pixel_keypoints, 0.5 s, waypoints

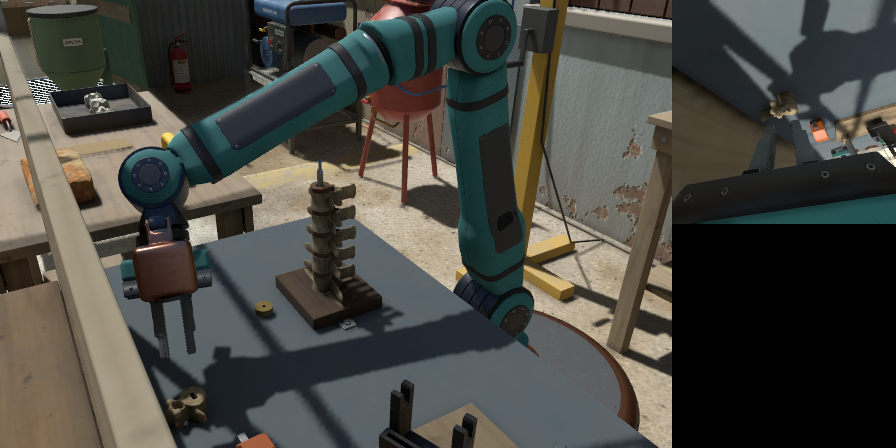R -207 161 769, 18 97 -15, 96 -14 25, 22. Camera 579, 0 -89 -46

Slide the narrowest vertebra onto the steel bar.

R336605535331739536363730536
